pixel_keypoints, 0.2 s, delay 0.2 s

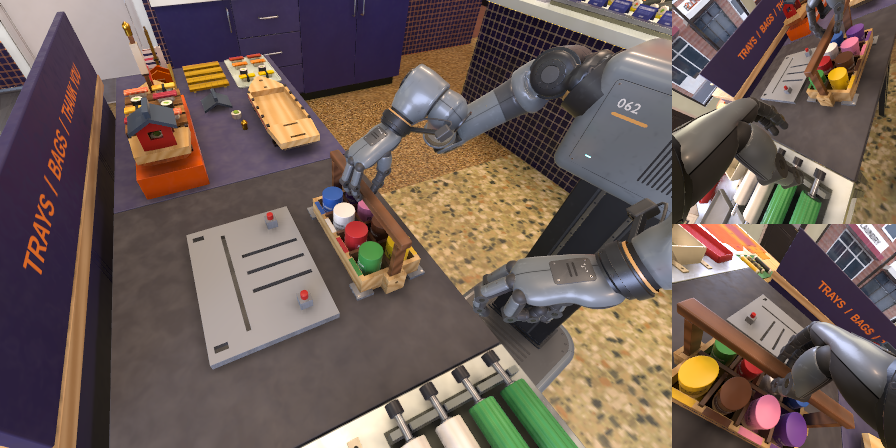R 62 -71 697, -6 71 70, -90 28 -35, 23, tips 17 26 124, 25 66 124, 6 65 125, -14 43 56. L 260 122 477, -1 69 73, 98 16 -14, 68, tips 16 -4 124, 27 -88 125, 6 -89 124, -13 -40 66. Base. Camera 620, 1 -69 -73

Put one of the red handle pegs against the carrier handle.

R537355470544429481514441466t500487500i501515500m500515500r500499505 L717548500710632499643615501t500500500i500500500m500500500r500500499 B500500500
